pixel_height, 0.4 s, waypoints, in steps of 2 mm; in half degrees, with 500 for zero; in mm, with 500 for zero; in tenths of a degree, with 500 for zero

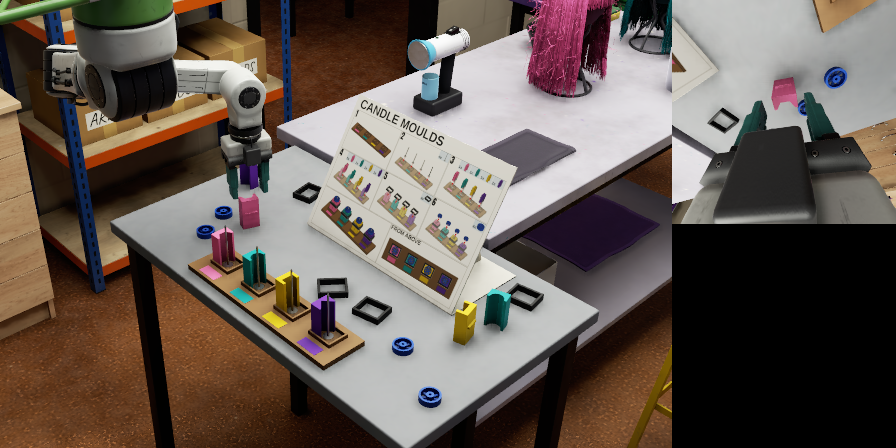R -181 989 1670, 0 100 0, -92 0 -40, 56. Base. Camera 1944, 0 54 84, 100 0 0

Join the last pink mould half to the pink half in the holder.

R248202460500500500460 B500500500
